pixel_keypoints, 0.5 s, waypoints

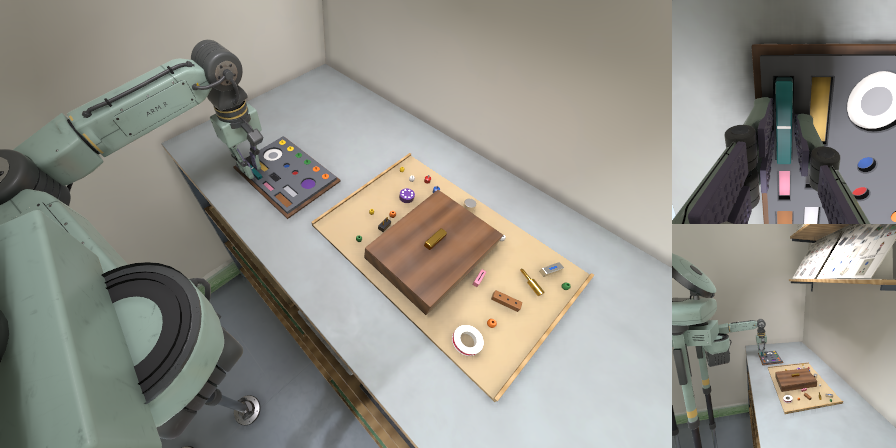R -205 -140 782, 3 58 81, 74 -56 37, 16. Base. Camera 587, -3 -58 -81

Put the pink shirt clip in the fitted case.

R406338450408414449432393465 B500500500
